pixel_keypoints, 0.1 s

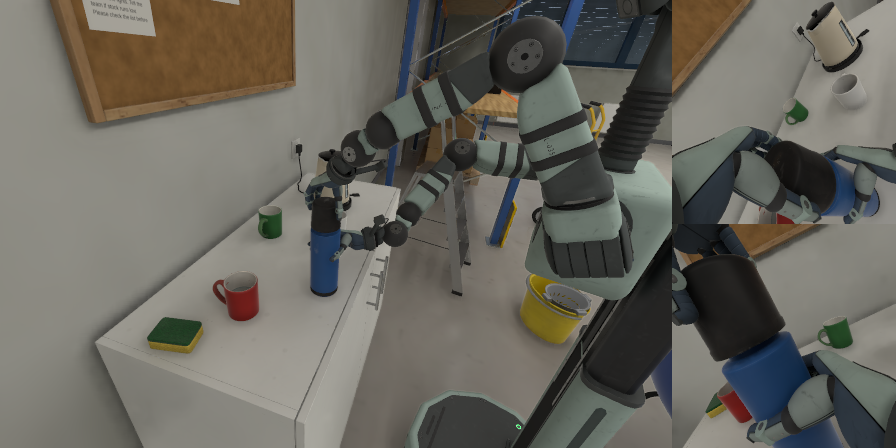R -35 70 817, -72 51 -47, -68 -38 62, 69, tips 13 -3 105, 17 81 106, 3 76 106, -11 78 103. L -23 -36 768, -5 87 50, 70 39 -60, 68, tips 12 5 104, 18 -76 105, 4 -76 105, -11 -72 102. Camera 589, 5 -87 -49

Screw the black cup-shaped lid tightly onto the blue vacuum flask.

R516503504495549508476531495t497537499i500483502m500484498r500489500 L491407500495487497484468502t499481502i499515500m500510499r500503500
